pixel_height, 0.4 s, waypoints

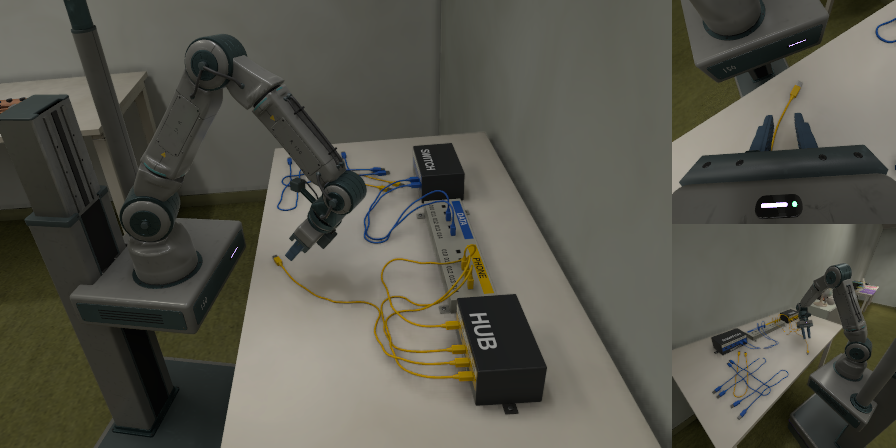R -150 738 1058, -54 79 30, 49 1 87, 30. Base. Camera 816, -4 54 84, 100 8 0

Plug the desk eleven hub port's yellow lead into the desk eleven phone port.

R282243068512553512500 B500500500
